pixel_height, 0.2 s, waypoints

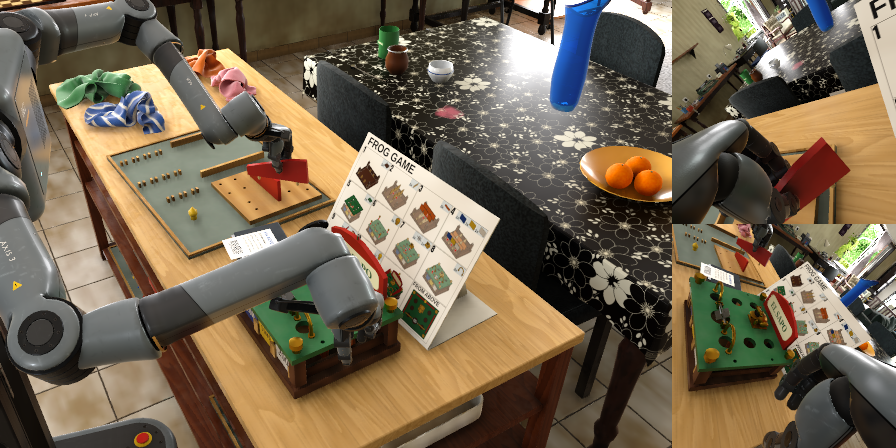R 18 741 726, 0 100 0, 27 0 96, 33, tips 16 22 123, 26 71 124, 6 71 124, -13 40 67. L -134 797 1363, 3 100 7, -35 7 -93, 5, tips 17 -36 123, 24 -57 124, 6 -56 124, -13 -42 56. Base. Camera 983, 0 58 82, 100 1 0

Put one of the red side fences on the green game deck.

R350343242t500500500i500501500m500500500r500500500 L281174186500482501495t502482493i499509496m500509496r500500500 B500500500
